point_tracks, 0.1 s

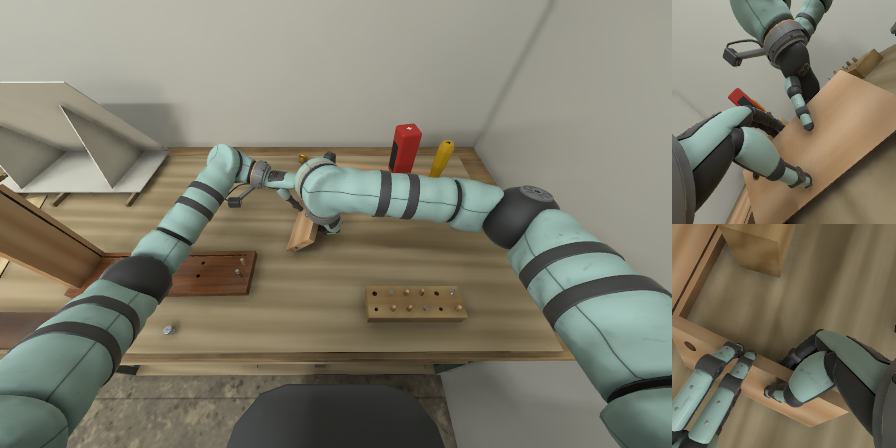R -49 -10 551, -57 0 82, 66 58 47, 9, tips 12 19 104, 17 40 105, 2 42 104. L -65 -51 572, 58 57 58, -80 26 54, 61, tips 12 -5 106, 18 -78 106, 3 -79 105. Base. Head 0 42. Camera 481, 0 -62 -79
0: (345.4, 217.9, 0.452)
1: (310.1, 214.9, 0.544)
2: (318.8, 222.2, 0.557)
3: (0.012, 0.019, 0.104)
4: (0.017, 0.040, 0.105)
5: (0.002, 0.042, 0.104)
10: (272.4, 167.7, 0.502)
11: (296.6, 207.3, 0.594)
12: (321.1, 197.0, 0.550)
13: (0.012, -0.005, 0.106)
14: (0.018, -0.078, 0.106)
15: (0.003, -0.079, 0.105)
base: (0.000, 0.000, 0.000)
head: (-0.001, 0.732)

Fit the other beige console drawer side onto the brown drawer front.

0: (345.6, 218.2, 0.454)
1: (311.8, 216.4, 0.547)
2: (317.7, 221.4, 0.557)
3: (0.016, 0.052, 0.092)
4: (0.015, 0.021, 0.095)
5: (0.004, 0.033, 0.100)
10: (273.1, 170.6, 0.508)
11: (299.5, 208.5, 0.595)
12: (319.1, 200.0, 0.559)
13: (0.013, -0.021, 0.107)
14: (0.017, -0.062, 0.106)
15: (0.003, -0.072, 0.105)
